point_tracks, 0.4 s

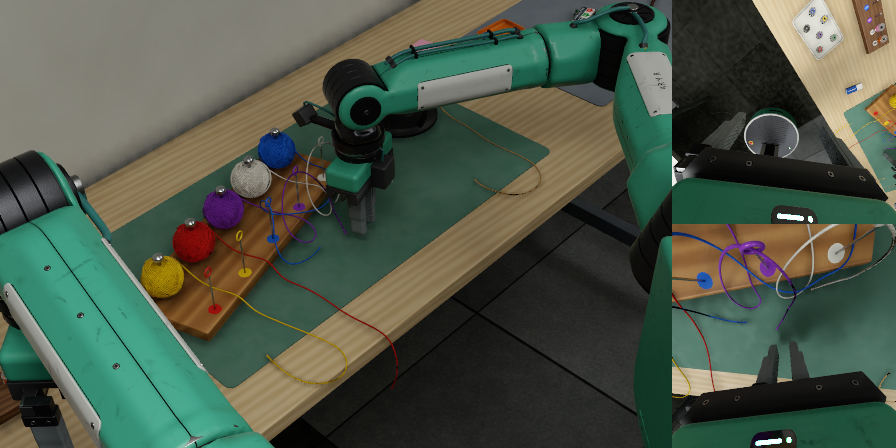R 38 -7 1416, 6 75 65, 46 -60 65, 17. L -212 149 840, 6 75 66, 1 -66 75, 110. Camera 1763, -5 -75 -66
0: (358.0, 149.4, 1.338)
1: (356.2, 226.2, 1.404)
2: (367.9, 210.3, 1.428)
10: (44.3, 301.3, 0.761)
11: (94.7, 344.4, 0.889)
12: (62.9, 468.9, 0.791)

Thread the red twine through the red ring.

0: (364.5, 148.4, 1.332)
1: (362.2, 225.6, 1.398)
2: (373.9, 209.6, 1.422)
10: (44.1, 301.3, 0.761)
11: (94.6, 344.4, 0.889)
12: (62.8, 468.8, 0.791)
